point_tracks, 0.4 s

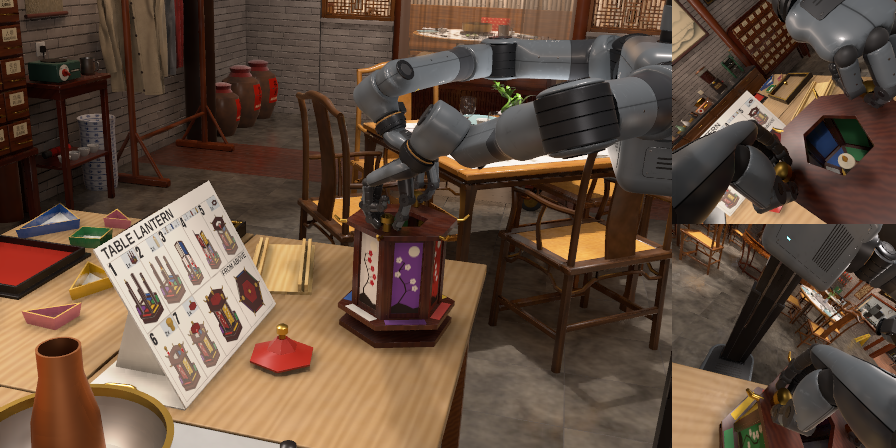R 166 -64 1548, -2 94 34, 77 23 -59, 18, tips 16 29 123, 25 64 125, 6 64 123, -13 41 65. L 97 -6 1403, -2 95 32, 84 19 -51, 20, tips 17 -27 123, 25 -64 124, 6 -63 124, -13 -40 66. Base. Camera 712, 3 -94 -33
0: (419.4, 134.9, 1.508)
1: (408.0, 190.2, 1.560)
2: (423.6, 194.0, 1.537)
3: (0.016, 0.029, 0.123)
4: (0.025, 0.064, 0.125)
5: (0.006, 0.064, 0.123)
6: (-0.013, 0.041, 0.065)
10: (389.4, 157.0, 1.364)
11: (396.3, 221.7, 1.393)
12: (377.6, 217.8, 1.413)
13: (0.017, -0.027, 0.123)
14: (0.025, -0.064, 0.124)
15: (0.006, -0.063, 0.124)
16: (-0.013, -0.040, 0.066)
base: (0.000, 0.000, 0.000)

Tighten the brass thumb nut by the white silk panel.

0: (420.4, 134.5, 1.508)
1: (414.8, 190.2, 1.558)
2: (418.4, 193.4, 1.537)
3: (0.019, 0.053, 0.115)
4: (0.024, 0.051, 0.121)
5: (0.006, 0.053, 0.120)
6: (-0.013, 0.040, 0.061)
10: (389.8, 156.3, 1.362)
11: (389.1, 220.7, 1.392)
12: (384.8, 217.4, 1.410)
13: (0.020, -0.057, 0.113)
14: (0.024, -0.049, 0.119)
15: (0.006, -0.048, 0.118)
16: (-0.013, -0.040, 0.061)
